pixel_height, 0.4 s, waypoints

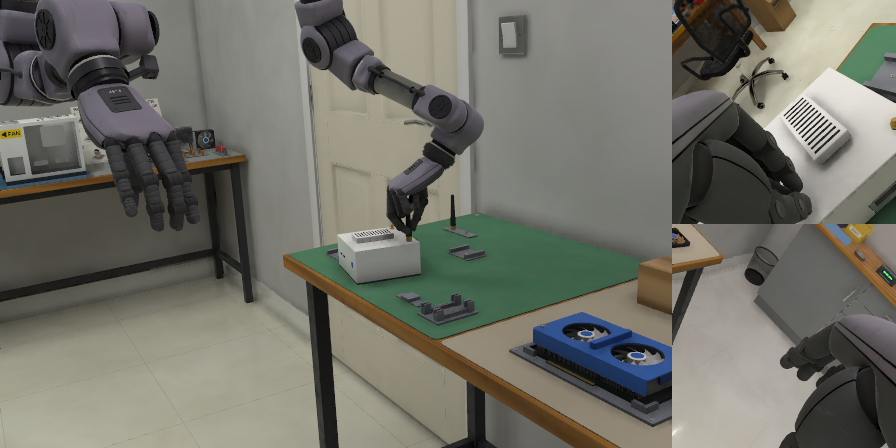R -210 172 754, 0 100 0, 68 0 -74, 96, tips 15 -12 123, 26 105 124, 5 106 125, -16 106 122, -40 102 103. L 117 375 1335, 0 100 -1, 100 0 10, 0, tips 21 -38 124, 21 -56 125, 5 -52 125, -12 -43 56, -28 -40 51. Base. Camera 475, -2 26 96, 100 7 0

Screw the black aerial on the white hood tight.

R155207303t500500500 L408224101501507500499t494487495i500509497m500506497r500500500l500500501
